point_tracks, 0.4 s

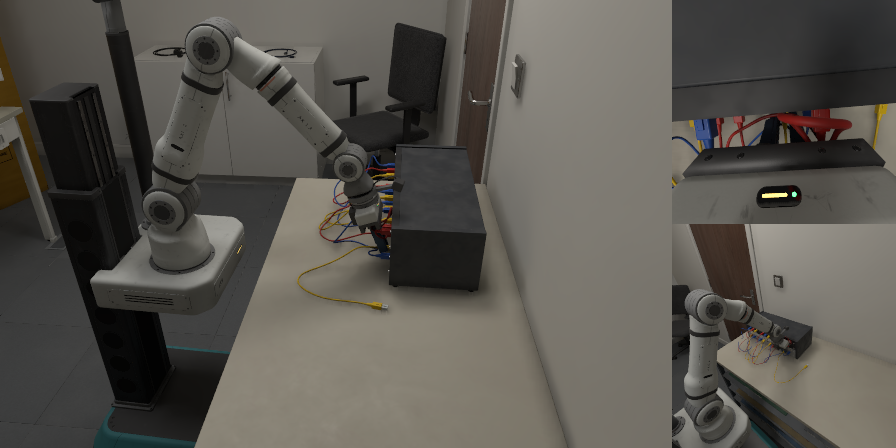R 112 49 1269, 36 82 43, -12 50 -85, 12. Base. Camera 745, -1 -86 -51
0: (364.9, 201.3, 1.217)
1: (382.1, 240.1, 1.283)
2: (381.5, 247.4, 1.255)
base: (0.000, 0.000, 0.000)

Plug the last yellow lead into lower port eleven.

0: (369.1, 201.6, 1.216)
1: (386.2, 241.6, 1.277)
2: (385.9, 246.1, 1.260)
